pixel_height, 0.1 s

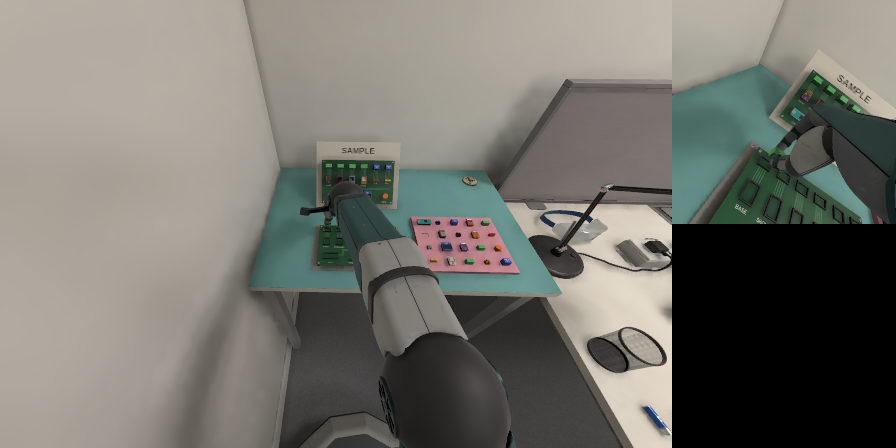R -25 537 479, -17 99 3, 1 -3 100, 1, tips 15 35 124, 16 58 125, 6 44 65. Base. Head 83 49. Camera 605, 0 76 65, 100 0 0

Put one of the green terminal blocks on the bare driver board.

R326219064499499499499t501507498i501493498m500500500 E500500
